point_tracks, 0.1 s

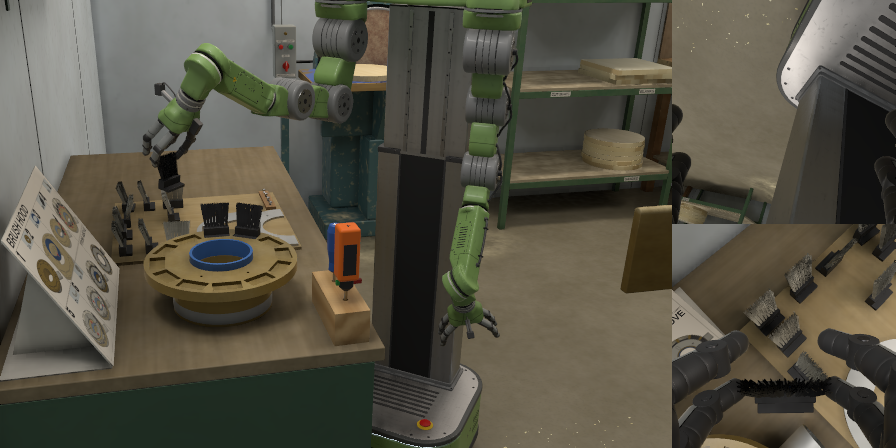R -395 -162 1641, -51 66 56, 49 -31 81, 44, tips 18 -30 147, 18 30 147, -18 35 147, -18 -35 147. L 369 302 2009, 22 61 76, -97 18 14, 126, tips 18 74 147, 18 -74 147, -18 -74 147, -18 74 147. Base. Camera 1577, 2 -93 -37
0: (181.7, 112.4, 1.574)
1: (151.3, 154.9, 1.615)
2: (170.6, 148.4, 1.667)
3: (0.018, -0.030, 0.147)
4: (0.018, 0.030, 0.147)
5: (-0.018, 0.035, 0.147)
6: (-0.018, -0.035, 0.147)
10: (463.9, 309.0, 1.918)
11: (441.4, 335.6, 2.019)
12: (493.8, 327.3, 1.999)
13: (0.018, 0.074, 0.147)
14: (0.018, -0.074, 0.147)
15: (-0.018, -0.074, 0.147)
16: (-0.018, 0.074, 0.147)
base: (0.000, 0.000, 0.000)

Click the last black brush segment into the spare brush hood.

0: (190.3, 120.9, 1.516)
1: (158.1, 161.0, 1.567)
2: (181.2, 155.6, 1.615)
3: (0.018, -0.030, 0.146)
5: (-0.018, 0.009, 0.140)
6: (-0.018, -0.009, 0.140)
